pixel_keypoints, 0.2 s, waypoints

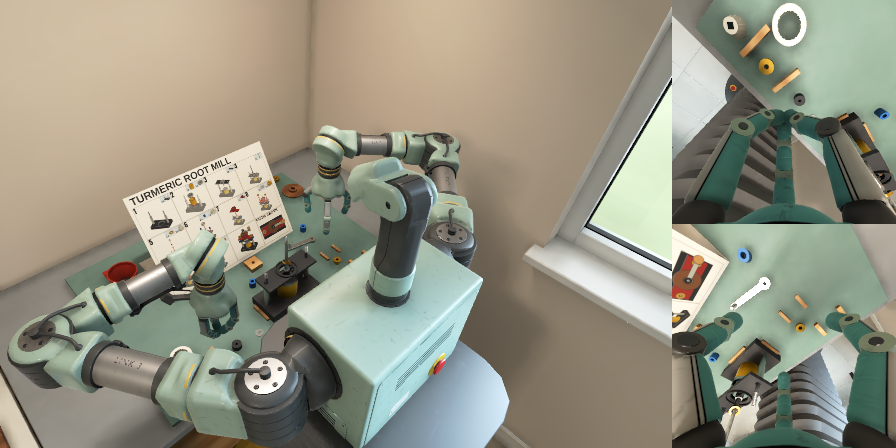R -28 -23 1263, -6 74 67, 87 37 -33, 102, tips 0 -59 147, 51 30 147, -51 30 146. L -260 232 985, -6 75 66, -60 -56 57, 0, tips 0 7 147, 6 -4 147, -7 -4 147. Base. Camera 986, 6 -74 -67

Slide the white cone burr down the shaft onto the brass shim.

R492436500472476498507497501t500500500i500500500m500500500 L365619490368657500378682481t500518500i516491500m485491500 B500500500
